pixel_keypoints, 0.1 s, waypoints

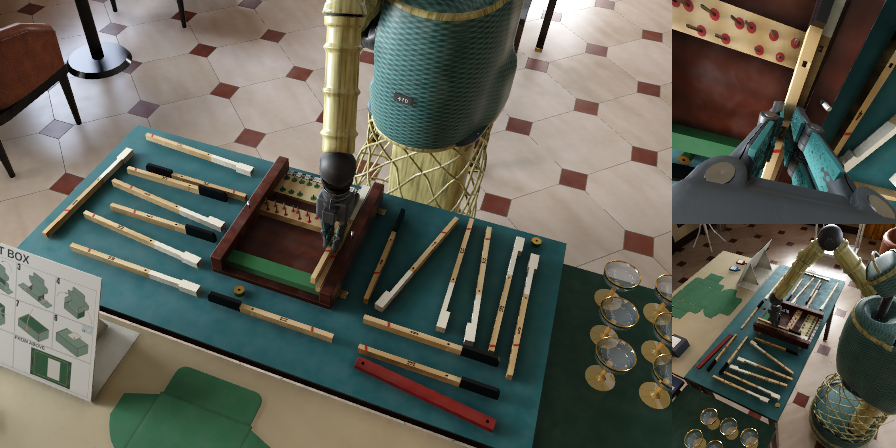R -6 35 1560, -5 72 69, 93 28 -23, 11. Base. Camera 2050, 2 -68 -73

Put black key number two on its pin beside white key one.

R499468502493519501500522502
